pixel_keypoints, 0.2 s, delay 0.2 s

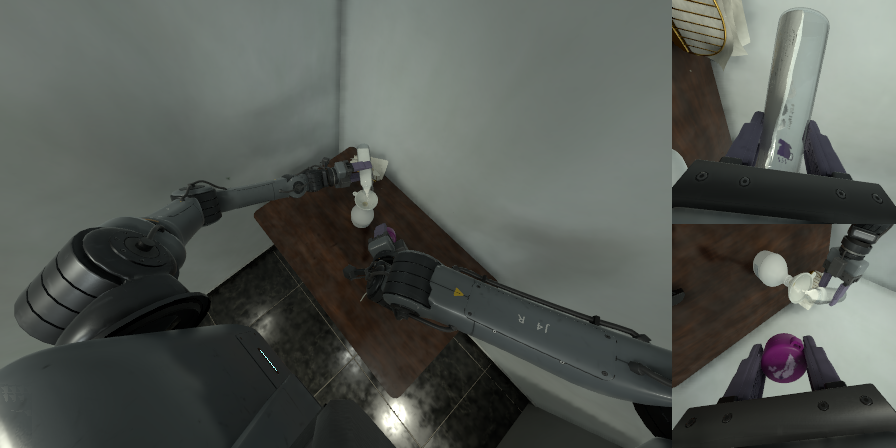R 133 35 596, 17 -39 90, -52 -81 -26, 47. L 112 -201 839, 94 -23 25, 13 -43 -89, 49. Base. Camera 1698, 0 -36 -93

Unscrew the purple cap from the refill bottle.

R550554500553530498544505502 L499427498531410503526425492
